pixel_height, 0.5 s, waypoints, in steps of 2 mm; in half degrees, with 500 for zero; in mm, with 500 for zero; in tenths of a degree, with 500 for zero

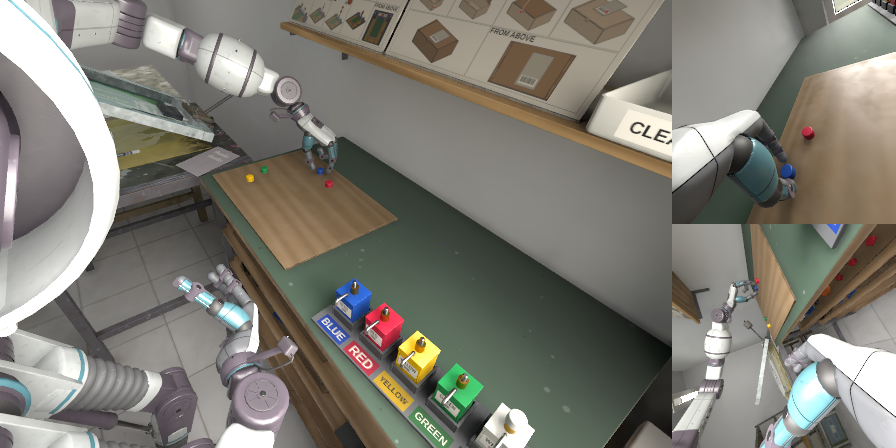R -229 490 433, -70 -50 51, 10 64 76, 119, tips 21 -14 152, 30 130 154, 6 130 154. L -36 582 1015, 0 100 0, -97 0 26, 18, tips 21 -32 153, 23 -85 155, 8 -55 93. Base. Camera 1395, 2 63 78, 100 -3 0

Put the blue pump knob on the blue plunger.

R203278453t500500500i500500500m500500500 L319166404499500499501t500500500i500500500m500500500 B500500500
